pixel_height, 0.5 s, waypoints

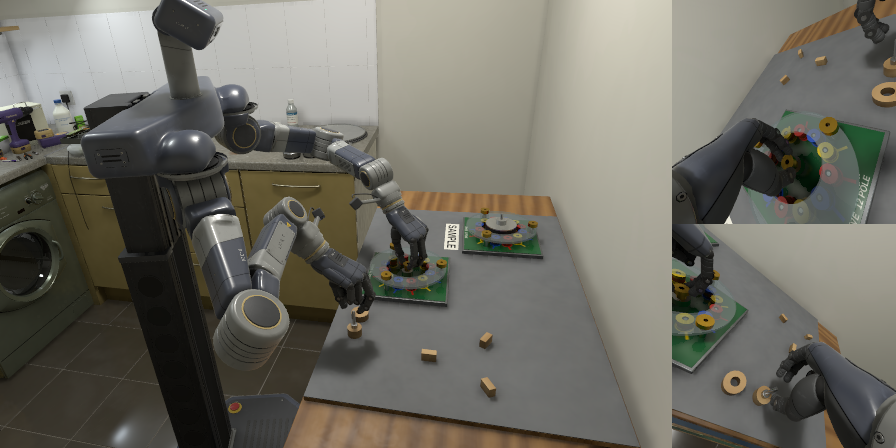R -3 613 821, 7 100 -3, 94 -7 -32, 25, tips 15 27 125, 24 67 125, 6 67 125, -10 40 66, -21 39 60. L 141 641 1023, 2 100 -1, -66 2 75, 16, tips 15 -32 124, 24 -62 125, 6 -63 125, -10 -43 56, -22 -42 51. Base. Camera 707, -3 45 89, 100 6 0

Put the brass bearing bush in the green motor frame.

R353317054500500500494t500502499i500498500m500497500r500500501l501500500 L406264055500500500485t501486495i499506498m500508497r500501501l500500500 B500500500
